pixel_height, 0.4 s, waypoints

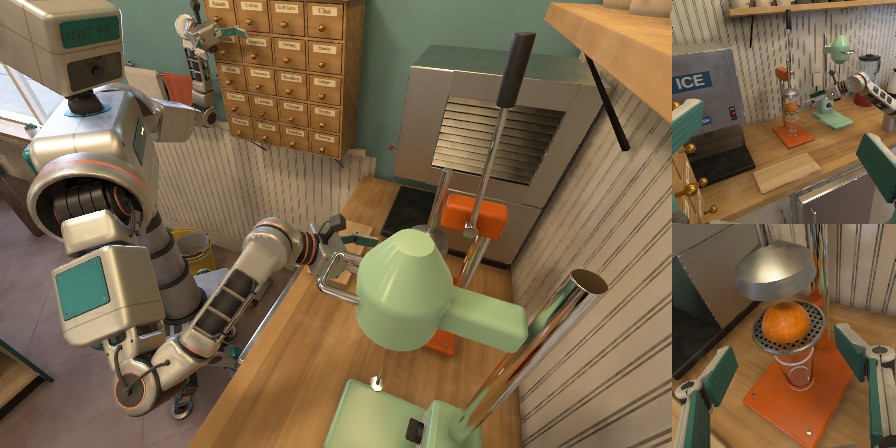R 115 493 474, 86 42 28, 31 0 -95, 98. L -351 188 1124, 69 7 -72, -70 29 -65, 144. Camera 752, 1 64 77, 100 -2 0

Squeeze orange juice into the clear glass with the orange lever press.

R378257261500500500500 L226044564
